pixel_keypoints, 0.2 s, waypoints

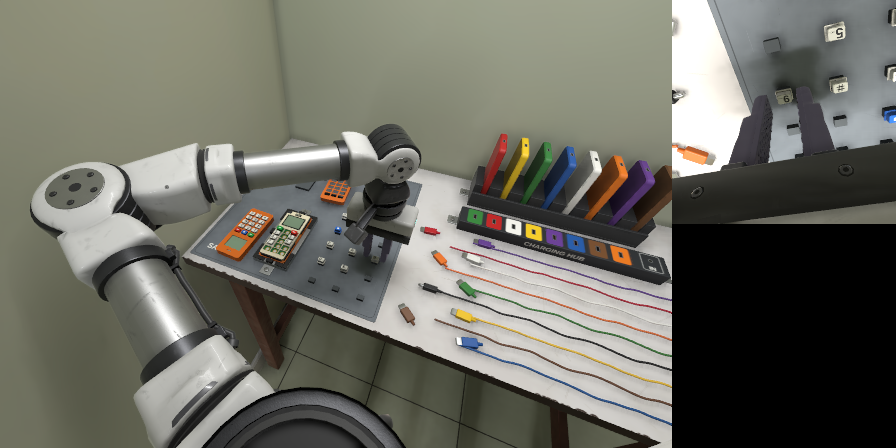R 77 55 597, 0 67 74, -93 -28 26, 22. Base. Camera 513, 0 -68 -74

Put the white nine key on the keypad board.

R545479513549550510529540510 B500500500
